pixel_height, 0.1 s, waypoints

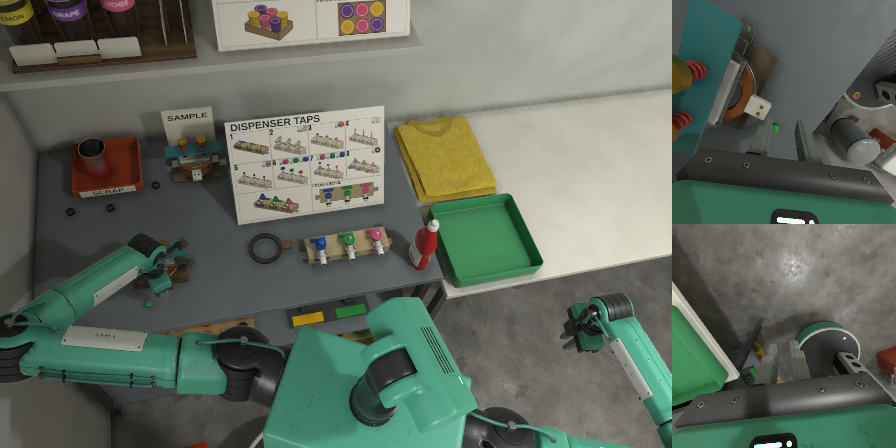R 725 1285 473, -1 100 0, 2 0 -100, 17. L -334 1372 613, 1 100 0, 55 -1 -83, 31. Base. Camera 1453, 8 85 52, 100 -10 0

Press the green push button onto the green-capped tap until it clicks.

R566340167 L145295065500487500500 B500500500
